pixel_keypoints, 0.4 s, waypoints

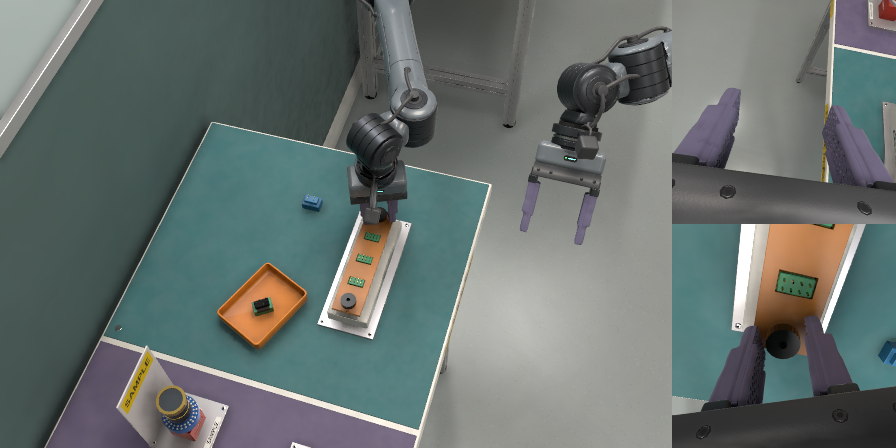R 75 -18 1462, 7 52 85, -99 10 2, 35. L 318 7 1223, -19 96 20, -94 -24 23, 68. Base. Camera 1302, -8 -53 -85

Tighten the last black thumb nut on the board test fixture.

R539424500550466508533499492 L734387500684495500744517499 B500500500
